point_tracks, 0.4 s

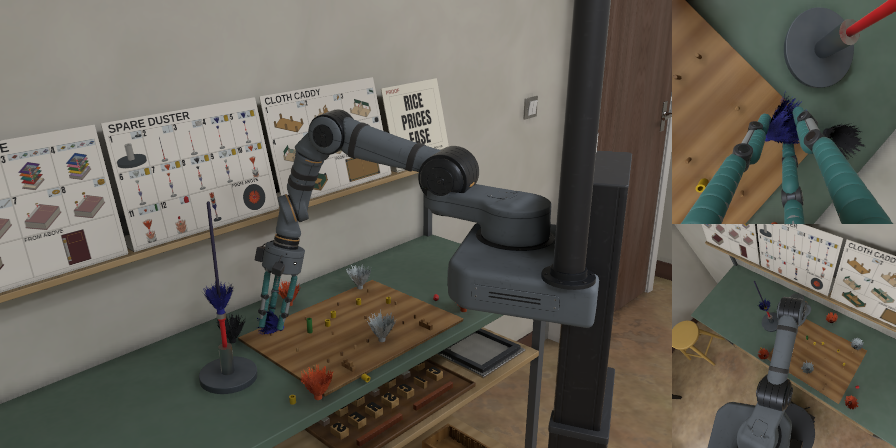R -165 247 1673, -20 97 15, -75 -5 -66, 38. Base. Camera 888, -4 -94 -35
0: (278.9, 275.1, 1.654)
1: (279.3, 319.5, 1.692)
2: (260.9, 320.6, 1.654)
base: (0.000, 0.000, 0.000)

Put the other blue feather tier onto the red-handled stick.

0: (278.2, 282.7, 1.665)
1: (278.0, 328.4, 1.691)
2: (264.8, 330.1, 1.646)
